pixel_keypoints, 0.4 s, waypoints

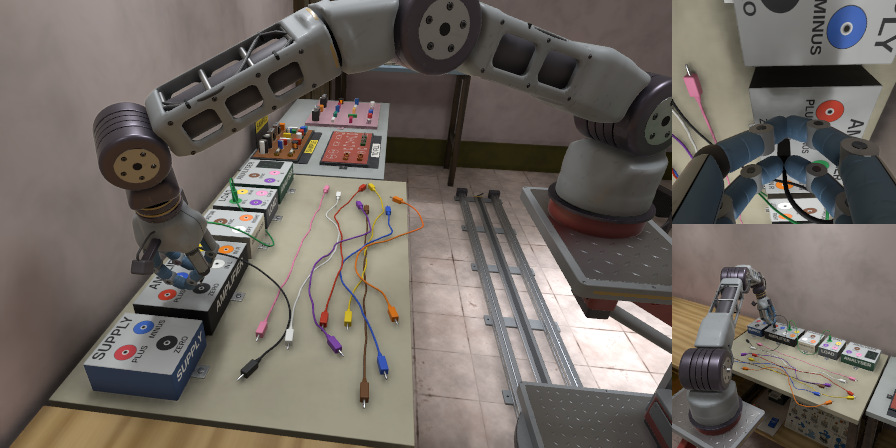R -228 76 690, 2 66 75, -99 -8 9, 0, tips 18 -2 146, 18 7 146, -18 7 147, -18 -8 147. Base. Camera 514, 2 -87 -49

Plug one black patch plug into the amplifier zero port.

R333505506361581504349579504t500532476i500455462m500454461r500546462 B500500500
